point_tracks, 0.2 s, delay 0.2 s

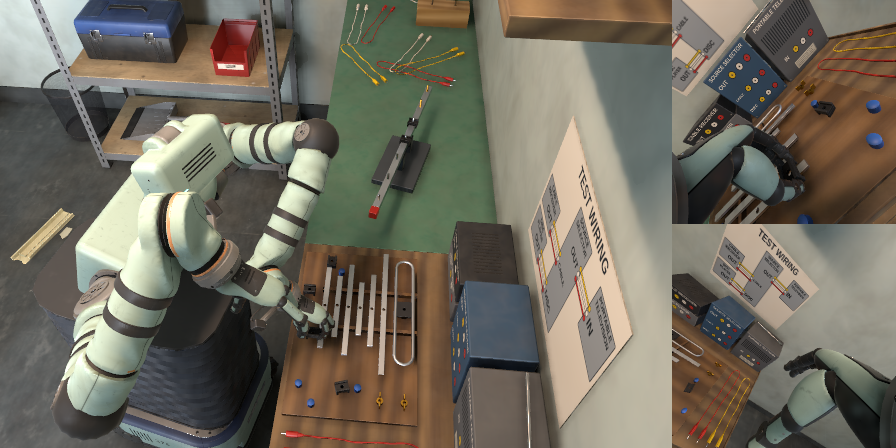R -93 129 787, 0 65 76, 95 23 -20, 81, tips 13 -10 103, 18 89 104, 3 90 105. L -49 233 1217, 0 66 75, -100 -5 5, 23, tips 13 -21 104, 19 -56 106, 3 -57 105. Base. Camera 1134, -1 -65 -76
0: (259.0, 264.4, 0.696)
1: (234.8, 306.5, 0.797)
2: (302.3, 325.5, 0.777)
3: (0.013, -0.010, 0.103)
4: (0.018, 0.089, 0.104)
5: (0.003, 0.090, 0.105)
10: (310.4, 300.9, 1.126)
11: (302.4, 331.3, 1.218)
12: (322.2, 332.6, 1.216)
13: (0.013, -0.021, 0.104)
14: (0.019, -0.056, 0.106)
15: (0.003, -0.057, 0.105)
base: (0.000, 0.000, 0.000)

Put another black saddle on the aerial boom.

0: (259.5, 264.0, 0.696)
1: (235.1, 306.2, 0.797)
2: (302.6, 325.2, 0.777)
10: (332.4, 257.7, 1.146)
11: (326.8, 290.5, 1.238)
12: (339.5, 291.7, 1.236)
13: (0.015, -0.043, 0.098)
14: (0.017, -0.040, 0.101)
15: (0.003, -0.051, 0.103)
